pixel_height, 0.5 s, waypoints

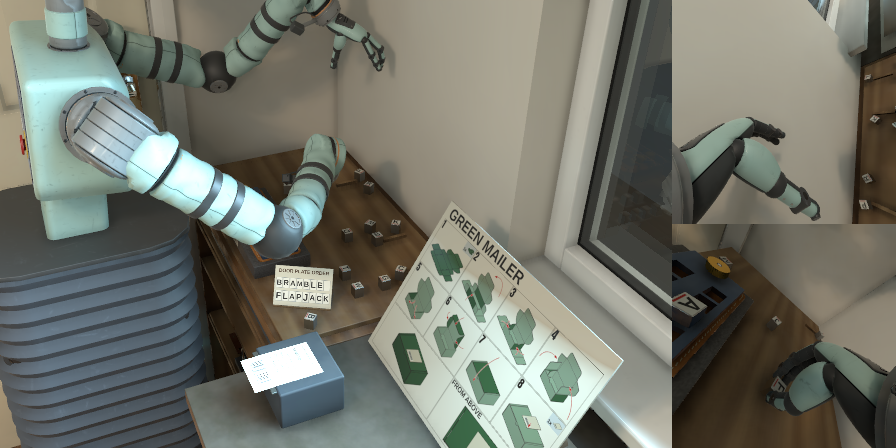R -44 890 1437, 0 100 0, -7 0 100, 14, tips 13 25 104, 20 52 105, 5 51 105. L 41 599 1530, 11 98 18, -97 7 21, 81, tips 12 10 103, 20 -89 104, 5 -89 105. Base. Camera 933, 0 55 84, 100 0 0

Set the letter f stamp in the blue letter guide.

R278182101501482500486t501516495i499492498m499491496 L355064335t500500500i500500500m500499500 B500500500
